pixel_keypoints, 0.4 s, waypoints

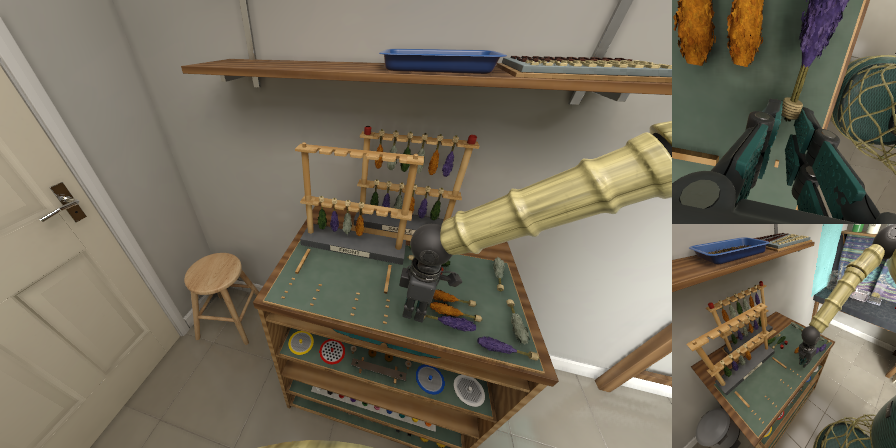R 204 225 679, 2 79 61, -35 58 -73, 16. Camera 648, 0 -80 -60

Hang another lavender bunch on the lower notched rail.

R572560484571592496565604516
